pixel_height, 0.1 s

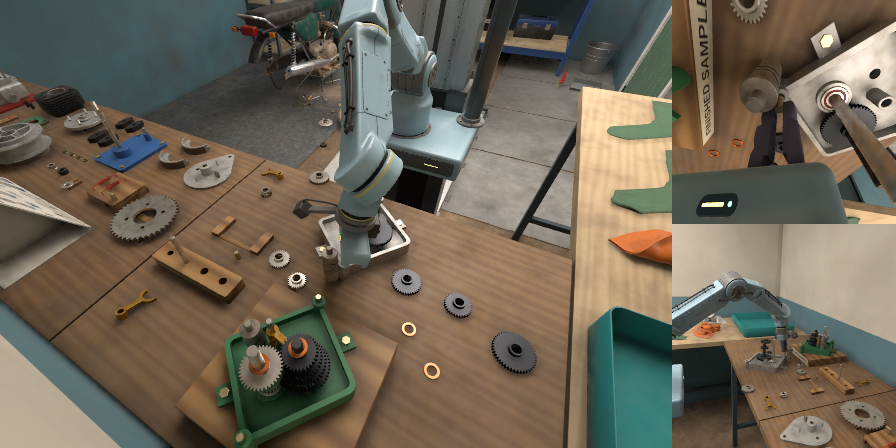R 5 465 372, -17 99 1, -4 -1 100, 9. Base. Camera 538, -2 72 69, 100 3 0

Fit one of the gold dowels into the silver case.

R345252070501500500492 B500500500
